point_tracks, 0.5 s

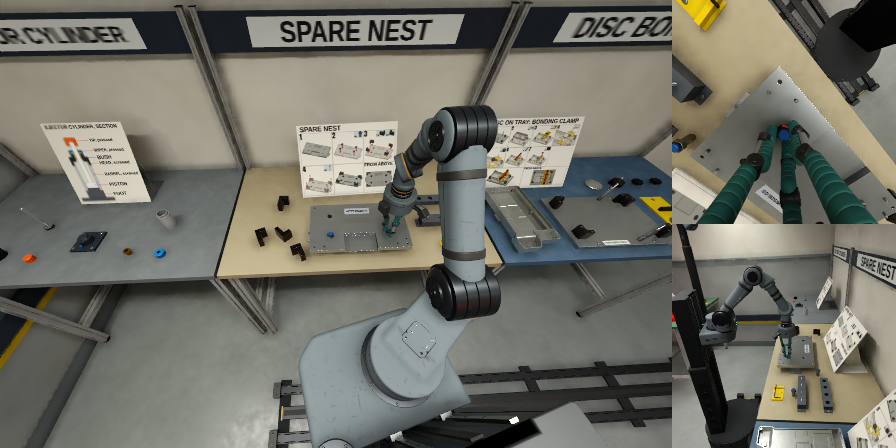R 199 23 892, 0 62 79, 5 79 -62, 22. Base. Head -17 52. Camera 786, 0 -62 -78
0: (395.3, 207.5, 0.798)
1: (388.0, 224.7, 0.905)
2: (390.1, 233.9, 0.879)
base: (0.000, 0.000, 0.000)
head: (-0.291, 0.901)

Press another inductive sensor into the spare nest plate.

0: (395.0, 208.4, 0.801)
1: (388.3, 227.7, 0.902)
2: (389.3, 232.1, 0.889)
